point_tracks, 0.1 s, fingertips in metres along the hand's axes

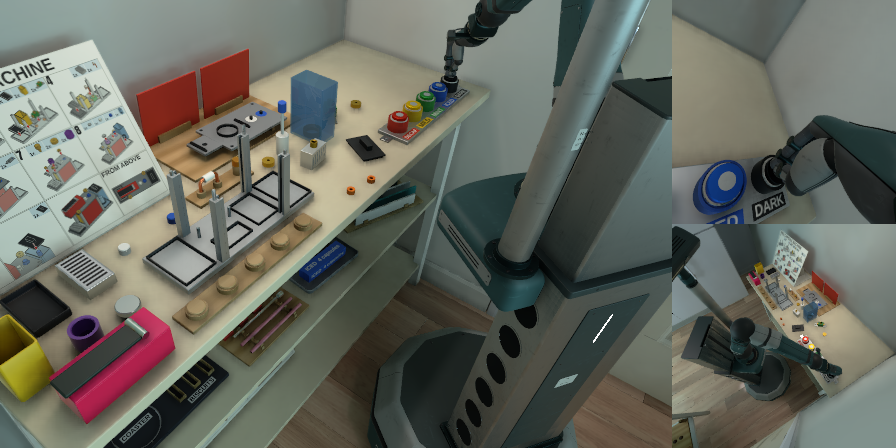R 312 -412 1352, -7 73 68, -15 -68 72, 0, tips 15 45 119, 22 48 124, 6 45 122. Base. Camera 1471, 7 -74 -66
0: (460.5, 27.2, 1.271)
1: (450.9, 73.1, 1.345)
2: (448.6, 69.7, 1.359)
3 thumb: (0.015, 0.045, 0.119)
4 index: (0.022, 0.048, 0.124)
5 middle: (0.006, 0.045, 0.122)
base: (0.000, 0.000, 0.000)

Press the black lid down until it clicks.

0: (462.4, 21.6, 1.265)
1: (453.0, 68.2, 1.338)
2: (450.6, 65.0, 1.352)
3 thumb: (0.016, 0.047, 0.116)
4 index: (0.024, 0.049, 0.124)
5 middle: (0.005, 0.049, 0.122)
